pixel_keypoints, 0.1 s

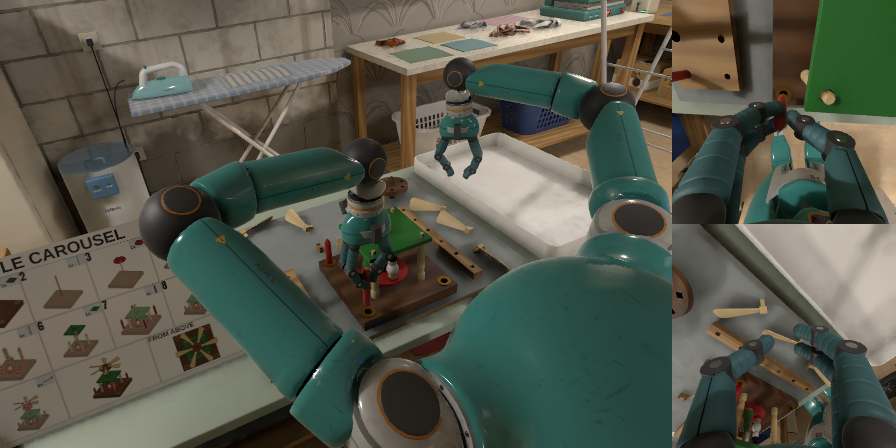R 304 -132 1114, 13 84 52, 94 7 -35, 21, tips 0 -19 145, 12 18 147, -12 19 146. L 59 97 831, 6 83 55, 90 -28 33, 2, tips 0 9 146, 12 -9 146, -12 -11 147. Base. Camera 671, -8 -83 -55

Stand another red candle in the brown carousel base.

R621350499610419501631419498t500500500i500500500m500500500 L530501506535579504527583506t500492497i500503499m500508497
